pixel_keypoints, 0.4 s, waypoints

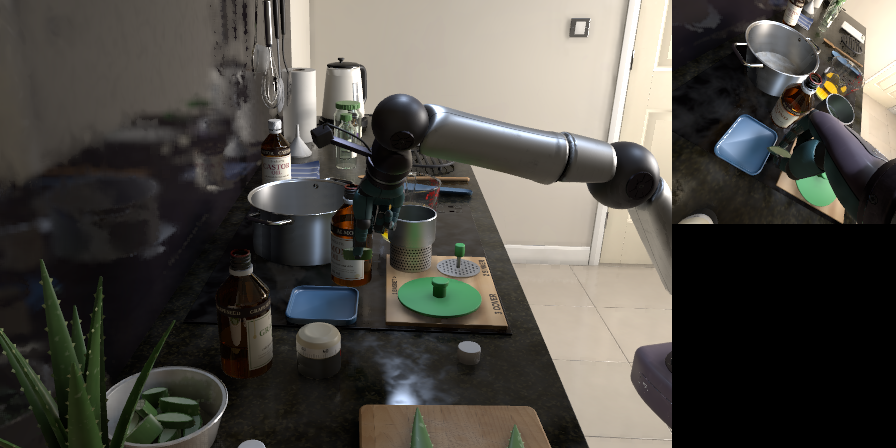R 35 38 1014, -18 96 20, 1 -20 98, 2, tips 15 35 124, 16 60 125, 7 44 69, -10 41 61, -21 40 55. Base. Camera 520, 0 -93 -37

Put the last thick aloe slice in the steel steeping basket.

R563360534555470543553466537t500504499i501496499m500500500r500500500l501499501 B500499500
